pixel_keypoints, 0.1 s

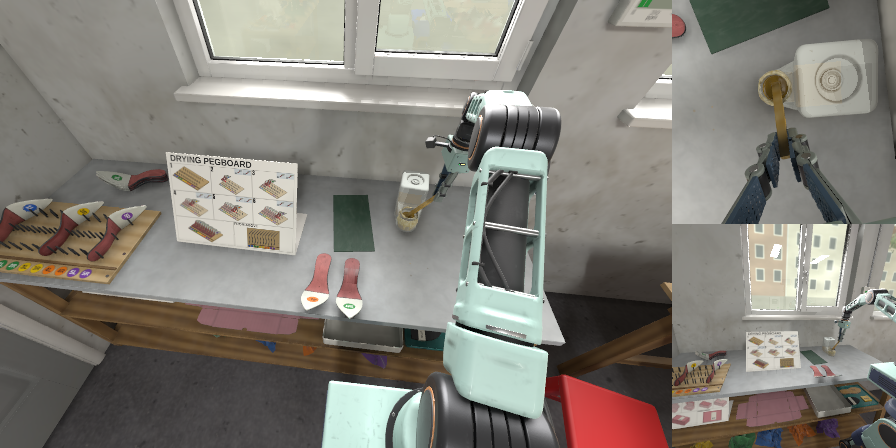R 329 -96 879, -7 65 76, 7 -75 65, 13. Base. Head 6 49. Camera 761, 0 -66 -75

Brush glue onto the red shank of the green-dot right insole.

R610402488599453492598446485 B500500500 E499500
